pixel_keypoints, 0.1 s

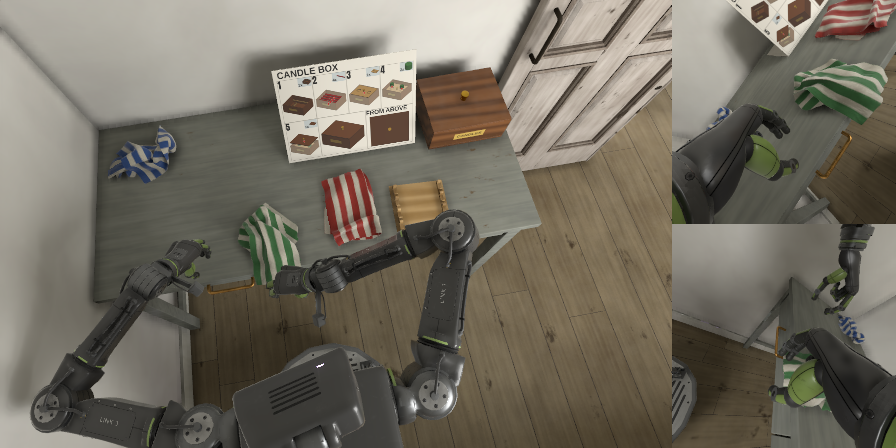R -129 191 1172, -8 35 93, -99 -12 -4, 51, tips 15 14 124, 24 79 125, 6 79 125, -10 41 66, -22 39 59. L -368 110 1165, 2 36 93, -28 90 -34, 42, tips 15 -18 125, 23 -75 125, 6 -75 125, -10 -40 66, -21 -39 59. Base. Camera 2052, -2 -36 -93

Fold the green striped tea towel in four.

R451587501463604501441599501t500500500i500500500m500500500r500500500l500500500 L349538502361571503369544500t500500499i501500500m500501500r500500500l501501500 B467504489
